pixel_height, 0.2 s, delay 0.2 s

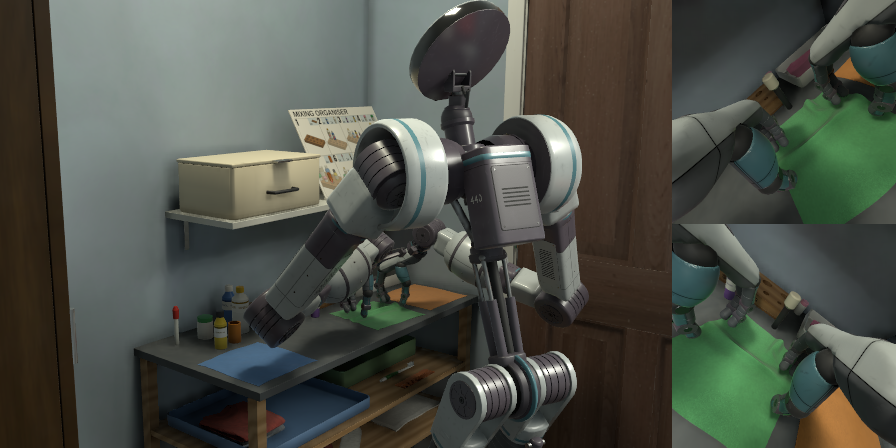R 182 682 2320, 1 100 0, -80 1 60, 46, tips 21 24 153, 30 91 155, 6 90 155. L 65 681 2209, 0 100 -1, 56 -1 -83, 45, tips 22 -25 153, 30 -90 154, 6 -90 154. Base. Camera 718, 0 19 98, 100 0 0

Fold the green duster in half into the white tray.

R392297036500500500496t500502500i500498499m500499499 L356307037500500500495t500497499i500502500m500501500 B500500500
